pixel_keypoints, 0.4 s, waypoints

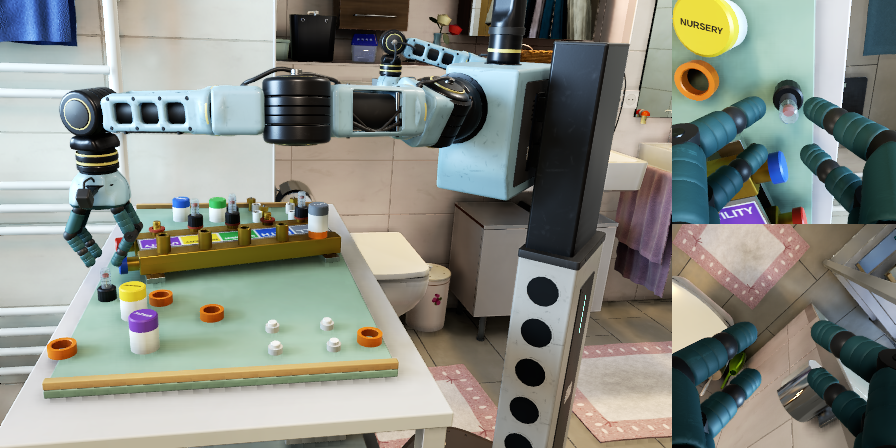R 142 -276 1650, -4 95 31, -57 23 -79, 34, tips 18 -25 131, 19 25 131, -19 25 131, -19 -24 131. L -359 46 928, -3 95 31, -99 0 -11, 23, tips 19 20 131, 19 -19 131, -19 -19 131, -19 20 131. Base. Camera 432, 4 -95 -31

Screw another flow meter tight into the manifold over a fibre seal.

R552285500553350498546353502t500500500i500500500m500500500r500500500 L262443503253556497285552506t500500500i500500500m500500500r500500500 B500500500
